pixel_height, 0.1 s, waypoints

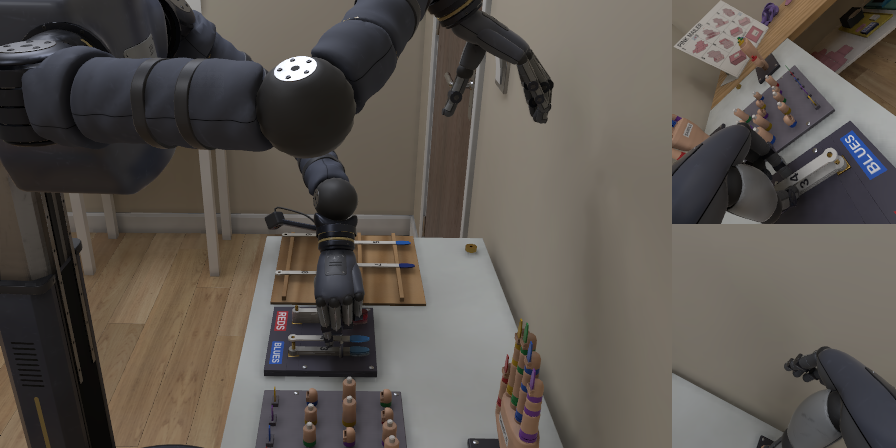R 213 274 889, 0 100 0, 100 0 -6, 96, tips 15 -12 123, 21 106 124, 4 106 125, -13 107 122, -28 104 102. L -7 656 900, 3 100 -8, 0 8 100, 2, tips 15 -34 124, 16 -59 125, 6 -44 72, -10 -40 64, -22 -39 58. Camera 699, 0 45 89, 100 0 0

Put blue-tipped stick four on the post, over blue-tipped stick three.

R492108425500501500500 L329336040500501501498t500499500i500502500m500500501r500500500l500500500
